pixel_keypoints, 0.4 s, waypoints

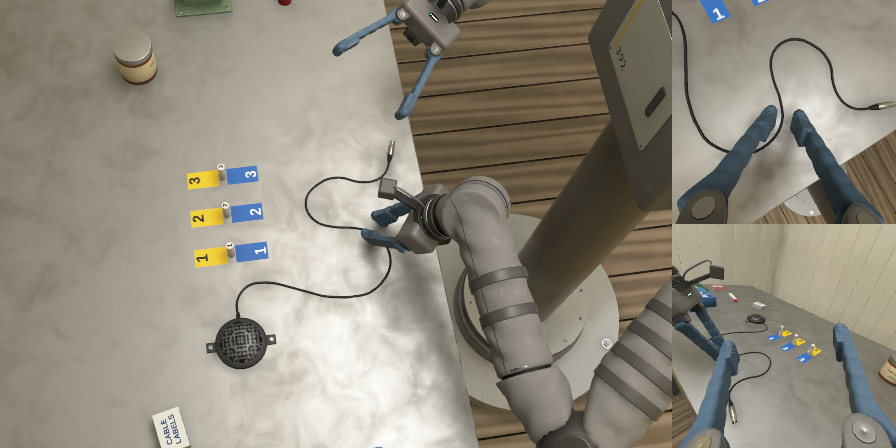R 57 -224 1305, -65 71 -26, -71 -70 -14, 124. L 67 6 1354, -50 9 86, 48 -80 36, 20. Camera 1271, 4 -39 -92

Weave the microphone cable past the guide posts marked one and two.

R583210500 L581499510
